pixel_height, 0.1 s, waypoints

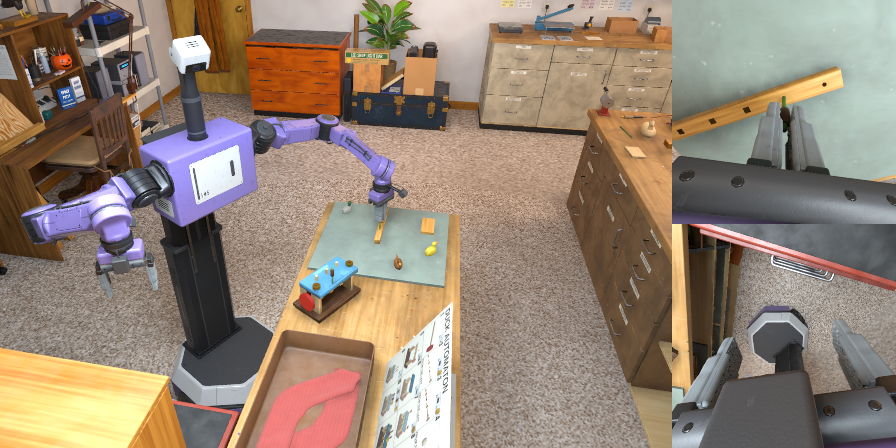R -499 797 917, 0 100 0, -97 0 -25, 94. L 160 1043 1594, 0 100 0, -68 0 -73, 11. Base. Camera 1130, 0 56 83, 100 1 0

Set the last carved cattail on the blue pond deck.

R131286333 L376214137500500500489
